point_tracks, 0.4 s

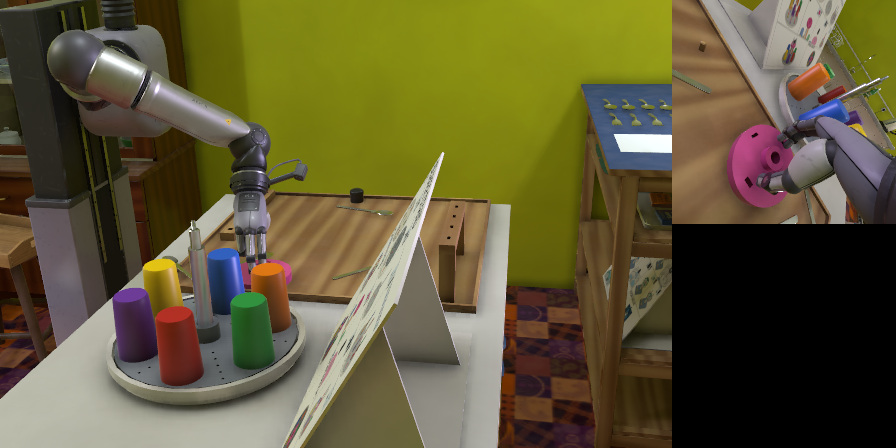R -124 63 1220, 4 93 36, 0 36 -93, 48, tips 13 8 105, 20 69 105, 5 69 106, -9 34 55. Base. Camera 1336, -4 -93 -37
0: (253.1, 192.0, 1.176)
1: (261.0, 253.2, 1.251)
2: (257.0, 270.3, 1.188)
3: (0.013, 0.008, 0.105)
4: (0.020, 0.069, 0.105)
5: (0.005, 0.069, 0.106)
6: (-0.009, 0.034, 0.055)
base: (0.000, 0.000, 0.000)

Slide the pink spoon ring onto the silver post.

0: (253.4, 193.5, 1.177)
1: (261.2, 255.0, 1.251)
2: (257.5, 271.2, 1.190)
3: (0.013, 0.012, 0.105)
4: (0.020, 0.066, 0.105)
5: (0.005, 0.066, 0.105)
